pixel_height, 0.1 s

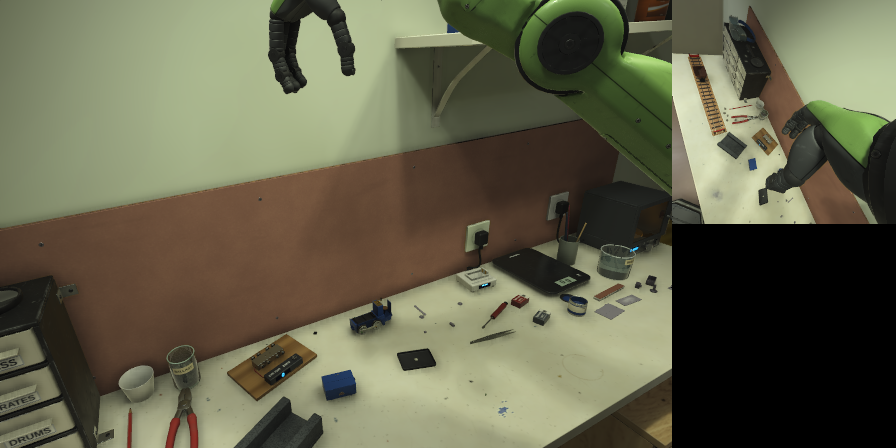R -25 30 539, 19 98 -10, -86 22 46, 72, tips 15 4 124, 21 90 126, 4 92 125, -12 90 122. Camera 652, -2 40 92, 100 6 0

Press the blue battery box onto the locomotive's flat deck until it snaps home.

R312115568493503490487t500511500i500493500m500494500r500497500
